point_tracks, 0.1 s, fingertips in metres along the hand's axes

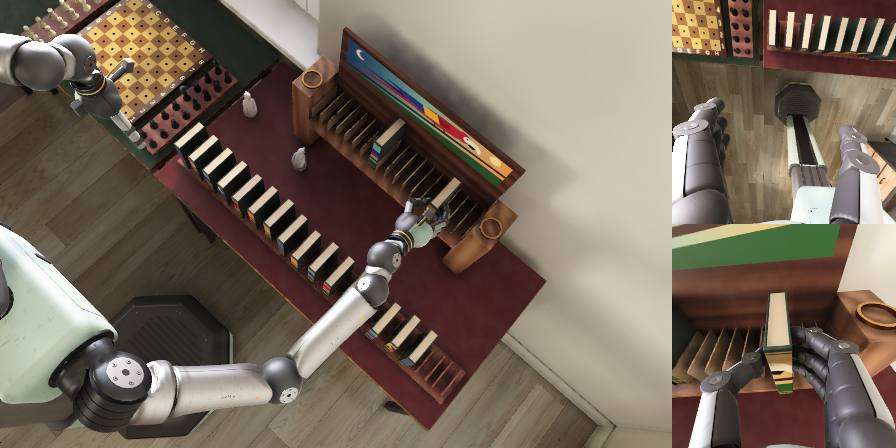R 250 -40 1339, 61 -50 62, 73 66 -17, 20, tips 0 -23 144, 23 14 147, 0 14 146, -23 14 146. L -472 -218 1139, -6 30 95, 74 65 -16, 126, tips 0 76 145, 23 -74 147, 0 -74 147, -23 -74 147. Base. Camera 1552, 6 -30 -95
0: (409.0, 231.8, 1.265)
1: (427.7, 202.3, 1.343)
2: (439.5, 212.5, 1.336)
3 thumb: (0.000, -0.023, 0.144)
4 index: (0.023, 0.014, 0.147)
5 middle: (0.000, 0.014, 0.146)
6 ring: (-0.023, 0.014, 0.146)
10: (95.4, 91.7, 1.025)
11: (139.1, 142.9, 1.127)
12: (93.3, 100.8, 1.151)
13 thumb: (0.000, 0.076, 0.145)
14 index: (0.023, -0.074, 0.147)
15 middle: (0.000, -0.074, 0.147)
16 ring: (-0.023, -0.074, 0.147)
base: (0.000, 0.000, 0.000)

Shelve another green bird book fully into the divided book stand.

0: (415.6, 224.2, 1.272)
1: (436.2, 197.1, 1.348)
2: (443.6, 203.5, 1.343)
3 thumb: (0.000, 0.001, 0.134)
4 index: (0.023, 0.001, 0.141)
5 middle: (0.000, 0.002, 0.142)
6 ring: (-0.023, 0.000, 0.141)
10: (94.8, 91.9, 1.024)
11: (138.7, 143.2, 1.127)
12: (92.9, 101.0, 1.150)
